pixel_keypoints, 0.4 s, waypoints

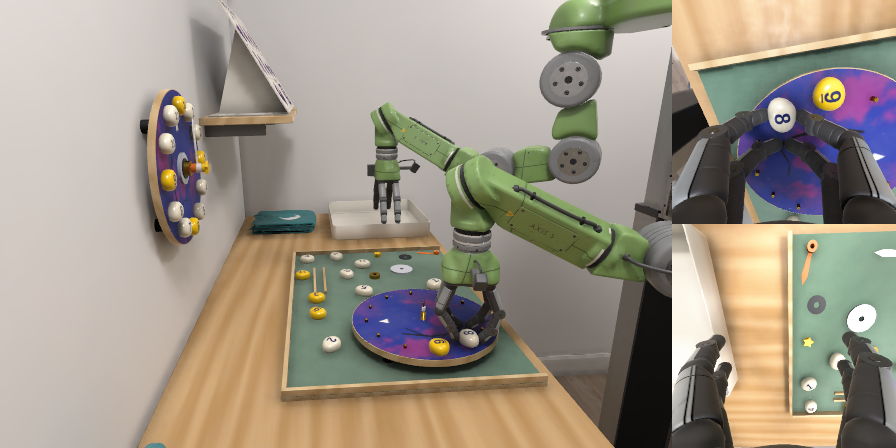R 142 -35 1278, 2 96 29, 6 29 -96, 126, tips 18 -74 147, 18 74 147, -18 74 147, -18 -74 147. L 224 180 783, 2 96 29, -99 -1 12, 27, tips 18 19 147, 18 -24 147, -18 -9 144, -18 9 143. Base. Camera 463, -2 -96 -29

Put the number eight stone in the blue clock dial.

R549417500545470500553491500 L632560501618655500638656502t500491497i502512497m500500500r500499500 B500500500
